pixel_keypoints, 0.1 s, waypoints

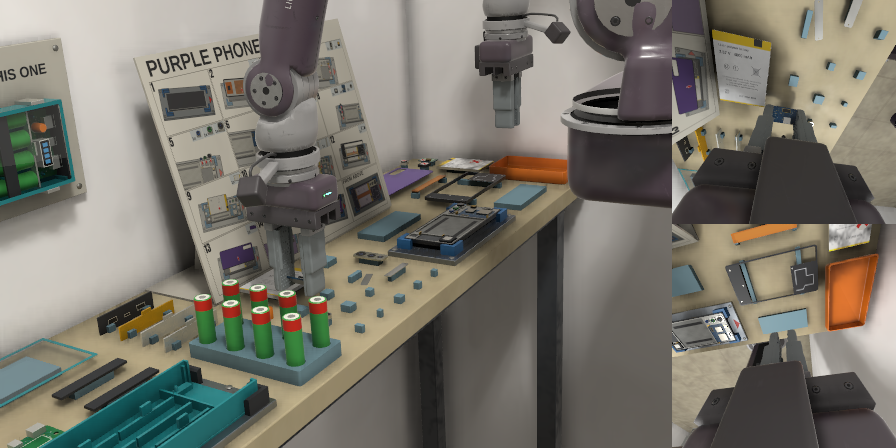R 265 -163 1302, 8 95 30, 56 -29 78, 12. L -42 64 962, 7 95 31, 83 12 -54, 31. Base. Camera 394, -7 -95 -31

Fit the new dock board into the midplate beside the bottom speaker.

R668225500665345501673339501 L461418520485570522455562517 B500500500
